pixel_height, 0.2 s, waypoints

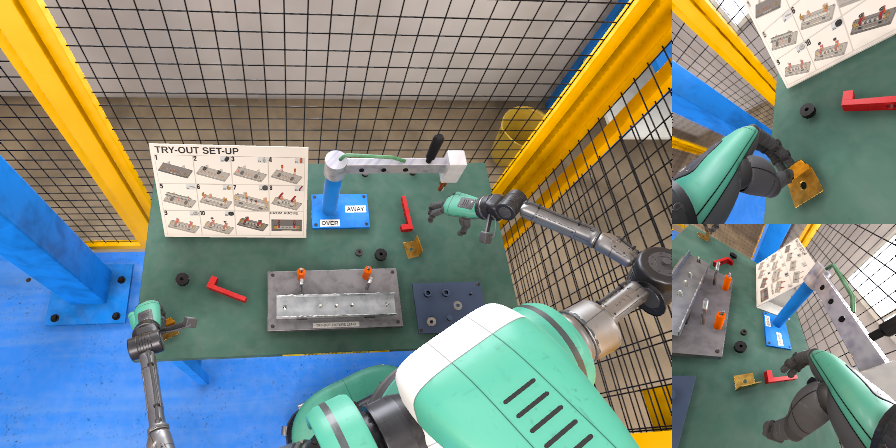R 405 1169 588, 0 100 0, -87 0 49, 73, tips 15 3 125, 23 91 126, 6 91 126, -10 40 66, -21 39 59. L -362 1285 328, 0 100 1, 42 1 -91, 0, tips 15 -41 124, 23 -54 125, 6 -54 125, -9 -40 59, -21 -40 53. Base. Camera 1336, 7 89 44, 100 -8 0

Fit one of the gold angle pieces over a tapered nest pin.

R446224168500500500501t500500500i500500500m500500500r500500500l500500499 L169317076499486499500t501489496i499505498m500506497r500499498l500500499 B500500500
